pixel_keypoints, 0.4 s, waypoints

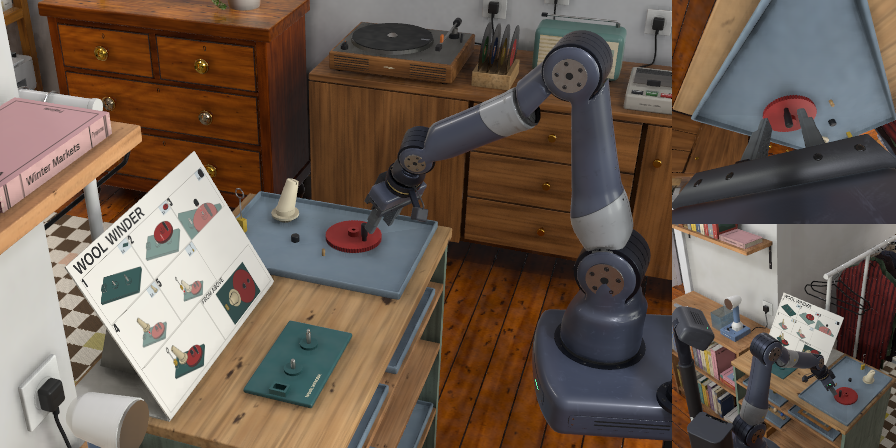R 89 -2 1898, -29 60 75, -76 33 -56, 40. Base. Camera 1039, -1 -86 -51

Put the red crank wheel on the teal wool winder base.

R544427520534475518514490518 B500500500
